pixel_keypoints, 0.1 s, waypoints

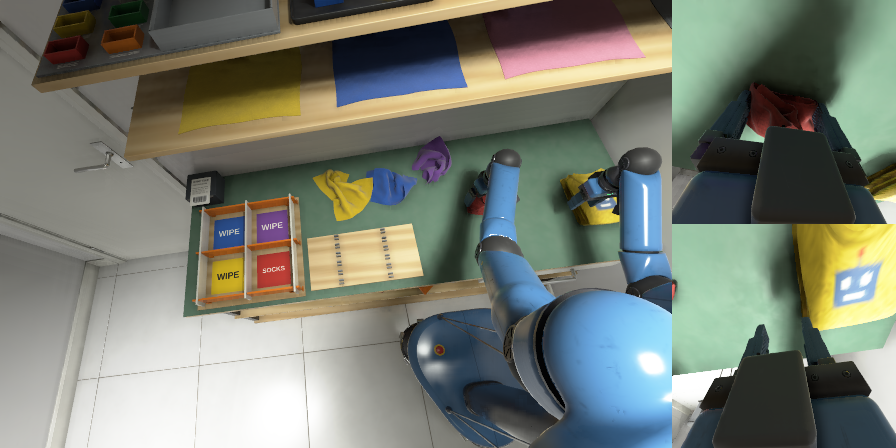R 766 -66 959, 11 37 92, 99 -14 -6, 49. L 514 -94 1094, 11 38 92, 94 -34 3, 89. Base. Camera 1044, -11 -38 -92

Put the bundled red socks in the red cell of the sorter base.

R770439501732470501755465501 L655434503656453502629467503 B500500500
